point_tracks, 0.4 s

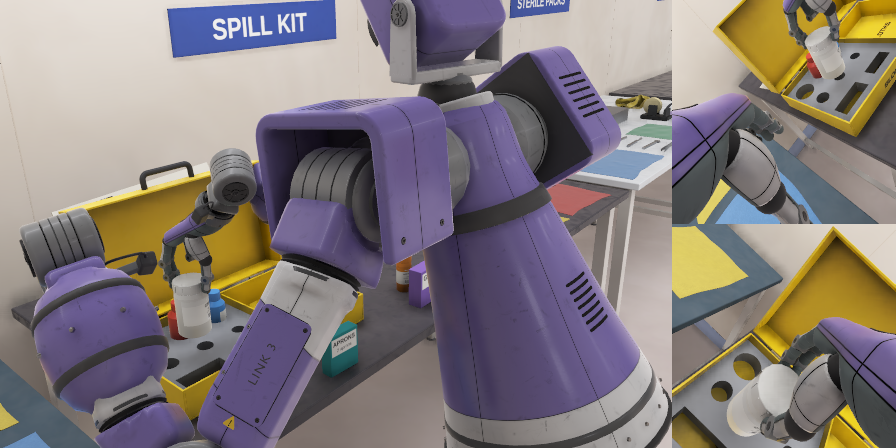R -252 100 1094, 4 94 34, -87 -13 47, 50, tips 15 13 124, 24 79 125, 6 77 125, -10 43 56. L -304 172 829, 4 94 35, 38 31 -87, 96, tips 15 12 123, 21 -106 124, 4 -106 125, -13 -107 122. Base. Camera 649, -4 -94 -35
0: (180.4, 215.6, 1.052)
1: (204.9, 284.8, 1.077)
2: (173.8, 277.6, 1.110)
3: (0.015, 0.013, 0.124)
4: (0.024, 0.079, 0.125)
5: (0.006, 0.077, 0.125)
6: (-0.010, 0.043, 0.056)
10: (86.5, 270.6, 0.787)
11: (105.3, 377.4, 0.778)
12: (100.4, 333.9, 0.880)
13: (0.015, 0.012, 0.123)
14: (0.021, -0.106, 0.124)
15: (0.004, -0.106, 0.125)
16: (-0.013, -0.107, 0.122)
base: (0.000, 0.000, 0.000)

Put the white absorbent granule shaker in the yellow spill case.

0: (140.2, 220.0, 1.065)
1: (161.8, 287.5, 1.094)
2: (137.3, 282.2, 1.117)
3: (0.016, 0.031, 0.122)
4: (0.023, 0.069, 0.124)
5: (0.006, 0.069, 0.123)
10: (86.6, 270.4, 0.787)
11: (105.4, 377.1, 0.778)
12: (100.5, 333.6, 0.880)
